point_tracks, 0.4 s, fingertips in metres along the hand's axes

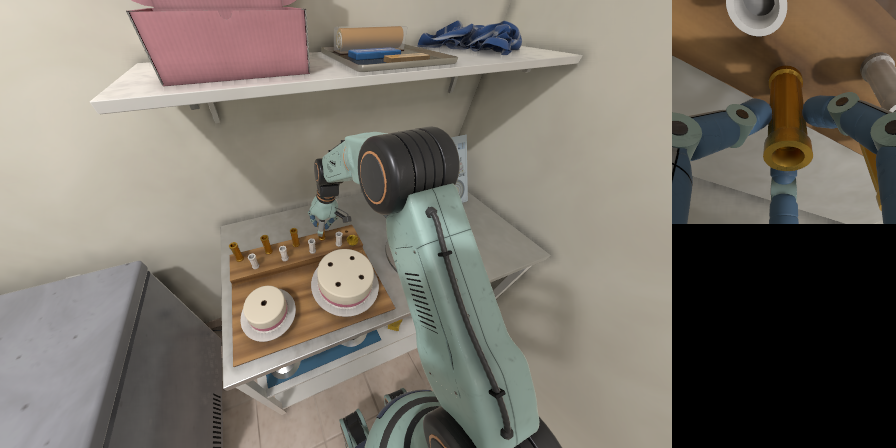R -52 12 815, -13 63 76, -90 24 -35, 26, tips 0 -17 147, 19 11 146, -21 12 146. Base. Head -21 45. Camera 683, 0 -71 -71
0: (323.9, 203.3, 0.723)
1: (326.5, 224.8, 0.823)
2: (314.8, 227.8, 0.807)
3 thumb: (0.000, -0.017, 0.147)
4 index: (0.019, 0.011, 0.146)
5 middle: (-0.021, 0.012, 0.146)
base: (0.000, 0.000, 0.000)
head: (-0.363, 0.787)

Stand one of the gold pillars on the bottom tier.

0: (323.9, 203.2, 0.723)
1: (325.8, 224.9, 0.822)
2: (315.5, 227.6, 0.807)
3 thumb: (0.000, -0.012, 0.147)
4 index: (0.016, 0.009, 0.146)
5 middle: (-0.018, 0.010, 0.146)
